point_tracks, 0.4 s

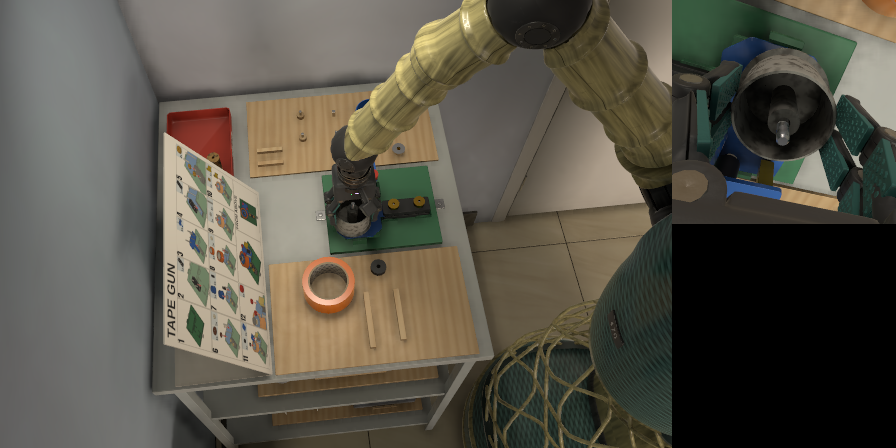R 35 -30 1380, 1 46 89, -99 10 -4, 73. Base. Camera 1286, -1 -46 -89
0: (352.6, 179.3, 1.274)
1: (373.5, 206.8, 1.382)
2: (329.6, 211.1, 1.378)
base: (0.000, 0.000, 0.000)

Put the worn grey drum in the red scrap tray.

0: (353.2, 160.1, 1.214)
1: (372.4, 190.7, 1.323)
2: (331.5, 194.7, 1.319)
